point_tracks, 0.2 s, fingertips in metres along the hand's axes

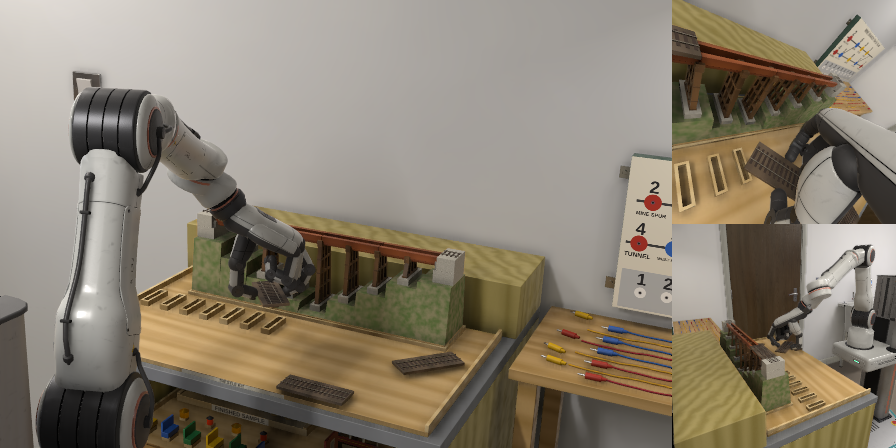R -119 136 1691, -4 96 29, 97 -4 25, 27, tips 23 33 156, 24 99 156, 9 62 94, -15 59 84, -31 58 76. Base. Camera 1597, 3 -95 -30
0: (270.8, 234.8, 1.656)
1: (257.1, 298.3, 1.685)
2: (282.4, 296.8, 1.697)
3 thumb: (0.023, 0.033, 0.156)
4 index: (0.024, 0.099, 0.156)
5 middle: (0.009, 0.062, 0.094)
6 ring: (-0.015, 0.059, 0.084)
7 little: (-0.031, 0.058, 0.076)
base: (0.000, 0.000, 0.000)

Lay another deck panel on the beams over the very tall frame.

0: (276.7, 214.2, 1.678)
1: (264.7, 277.7, 1.705)
2: (286.6, 275.1, 1.722)
3 thumb: (0.024, 0.036, 0.155)
4 index: (0.023, 0.097, 0.155)
6 ring: (-0.014, 0.059, 0.084)
7 little: (-0.030, 0.058, 0.076)
